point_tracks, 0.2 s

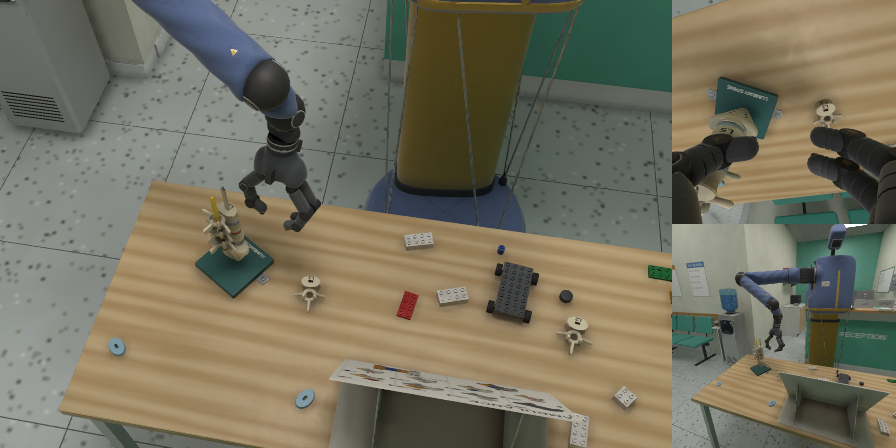R -125 -14 1510, -11 74 66, 89 37 -26, 50, tips 0 -37 159, 15 35 161, -15 35 161. Base. Camera 1415, -1 -56 -83
0: (279.1, 170.9, 1.431)
1: (261.3, 210.2, 1.519)
2: (290.1, 222.3, 1.501)
3: (0.000, -0.037, 0.159)
4: (0.015, 0.035, 0.161)
5: (-0.015, 0.035, 0.161)
base: (0.000, 0.000, 0.000)

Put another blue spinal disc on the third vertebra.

0: (290.1, 198.1, 1.409)
1: (272.6, 238.0, 1.496)
2: (304.5, 246.2, 1.485)
3: (0.000, -0.037, 0.160)
5: (-0.015, 0.036, 0.161)
base: (0.000, 0.000, -0.002)
